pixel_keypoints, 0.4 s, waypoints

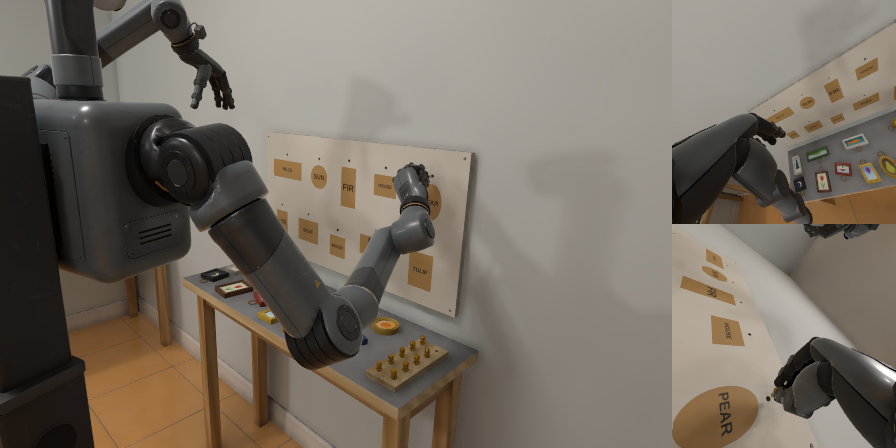R 211 -108 1091, 62 -28 73, -59 -78 20, 0, tips 17 39 122, 24 56 125, 6 55 124, -14 43 56. L -314 -304 1134, -2 96 26, -48 22 -85, 96, tips 17 13 122, 29 -106 123, 6 -107 125, -18 -107 121. Base. Camera 596, 2 -96 -26

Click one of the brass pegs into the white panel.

R566450510592434511588429510t506537479i498476488m500481488r500500500 L375245501360319500393320500 B500500500
